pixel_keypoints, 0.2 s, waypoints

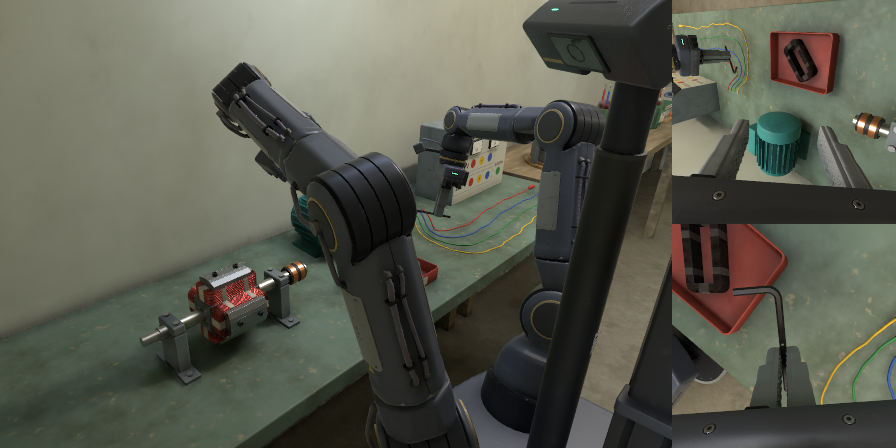R 257 -31 1204, -20 95 26, 1 -26 97, 4. L -35 -88 872, 45 45 77, -57 81 -14, 60. Base. Camera 599, 1 -91 -41

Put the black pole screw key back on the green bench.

R622417528614486538613483532 L445368500467453500492400500 B500500500
